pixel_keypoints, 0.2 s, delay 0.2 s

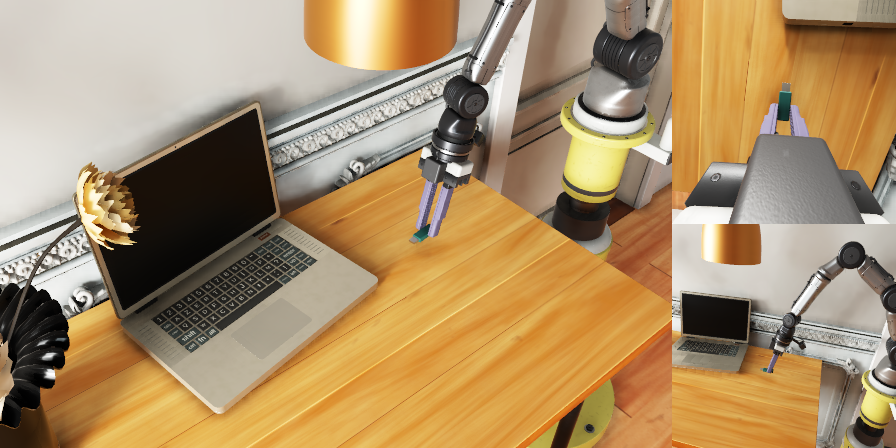R 160 3 1255, -19 85 49, -69 -47 55, 17. Camera 1628, 0 -76 -65

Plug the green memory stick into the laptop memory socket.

R551407526540502528532494520
